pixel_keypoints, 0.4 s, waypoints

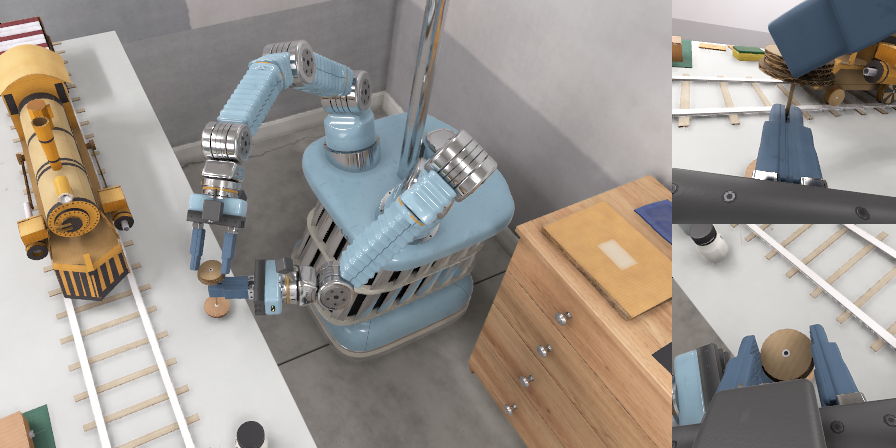R -223 74 1103, -13 99 -3, -99 -12 5, 44. L -224 120 1153, -100 2 -6, -5 -75 66, 1. Camera 1016, 5 -67 -74

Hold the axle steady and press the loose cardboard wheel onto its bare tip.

R383465504391567504359561504 L444592500380589499379599502
